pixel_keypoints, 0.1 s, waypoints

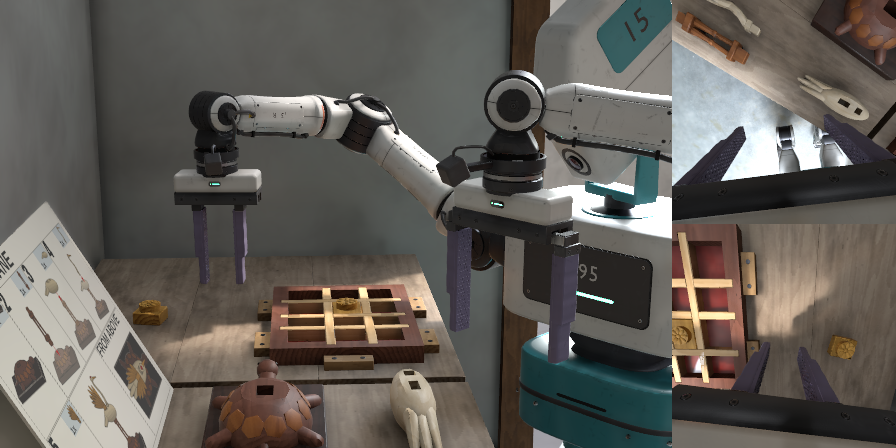R -179 80 1710, 2 97 24, -99 0 10, 45. L 190 122 1202, 0 97 24, -67 -17 72, 128. Base. Camera 1342, -1 -97 -24

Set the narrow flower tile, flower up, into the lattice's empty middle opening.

R324468502347580501307576503 L672506500619639500723688500 B500500500
